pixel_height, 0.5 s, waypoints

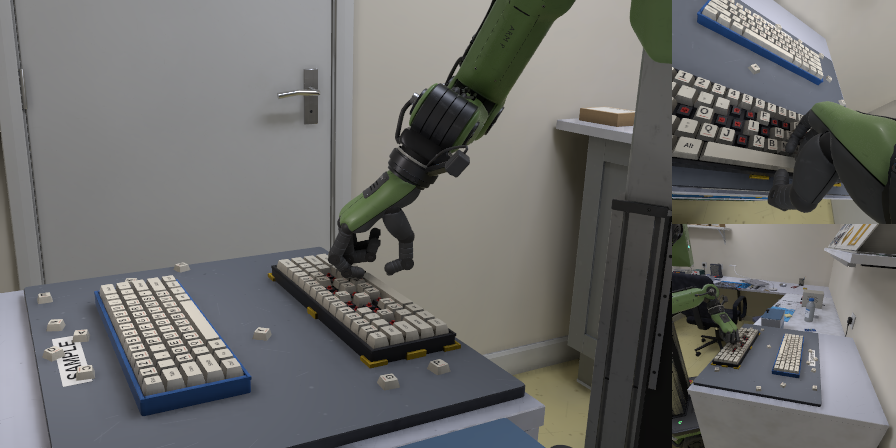R 53 324 881, 11 99 6, -99 12 -4, 13, tips 17 27 107, 17 67 108, 6 43 74, -10 40 66. Base. Camera 364, 0 28 96, 100 -1 0

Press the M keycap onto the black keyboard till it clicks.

R375286027499497499501t500500500i500500500m500500499r500500499 B500500500
